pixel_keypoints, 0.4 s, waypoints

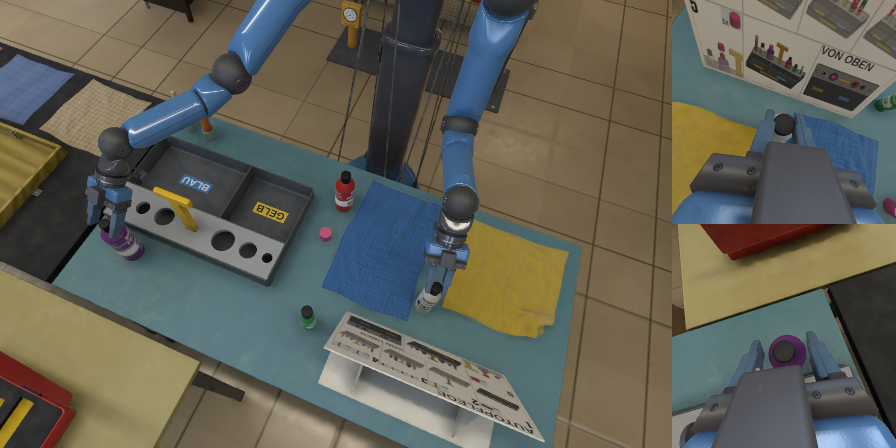R -583 5 1019, -35 85 40, -86 -46 21, 62. L 243 156 984, -15 92 36, -98 -20 8, 27. Base. Camera 1911, 2 -45 -89

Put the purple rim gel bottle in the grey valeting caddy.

R275438501274506506264497496 L611529501594593500602596502 B500500500
